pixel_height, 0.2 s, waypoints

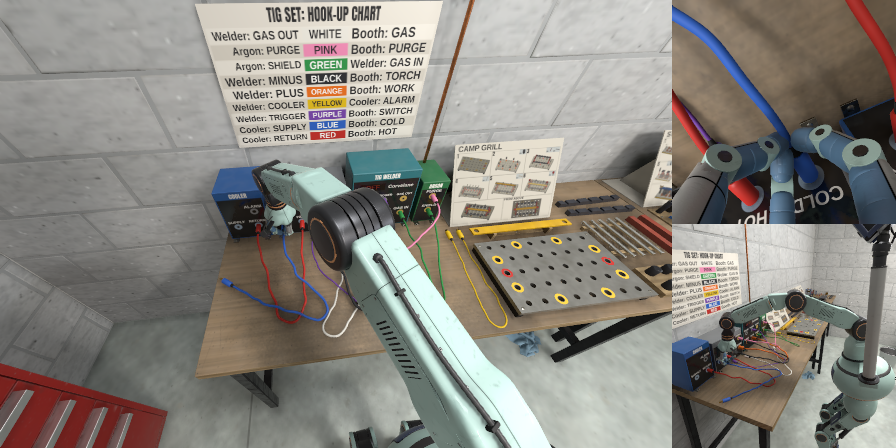R -175 615 561, -3 99 15, -66 -13 74, 1, tips 0 -4 147, 12 8 146, -6 2 142. Base. Head -8 46. Camera 685, 0 72 70, 100 0 0

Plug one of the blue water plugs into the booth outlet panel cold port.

R284228069501500500524t500527481i471482477m522489483 B500500500 E502500
